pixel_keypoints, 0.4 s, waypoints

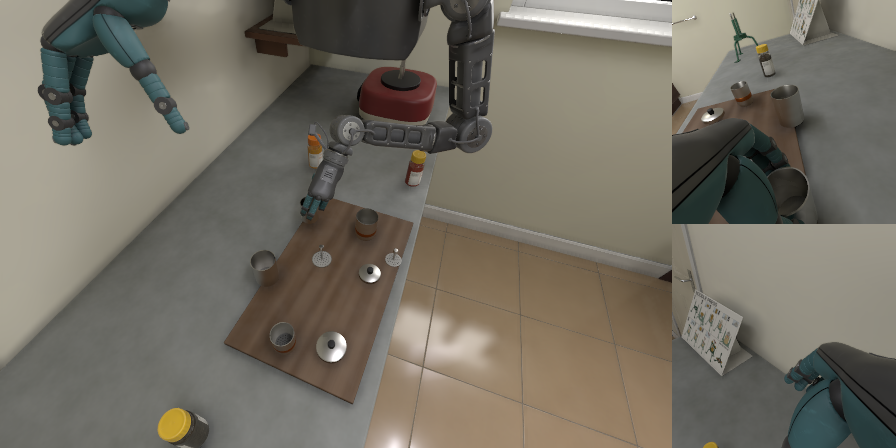R -224 -101 320, 9 92 38, -100 9 0, 96, tips 15 -12 123, 21 106 124, 4 106 125, -13 107 122. L -71 -50 842, -32 57 76, 20 -74 64, 42, tips 15 -18 124, 24 -75 125, 6 -75 125, -10 -40 60. Base. Camera 681, 1 -65 -76

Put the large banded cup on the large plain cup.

R238148500 L490438494478473489474492500t501485497i499508499m500508498r500499497 B500500500
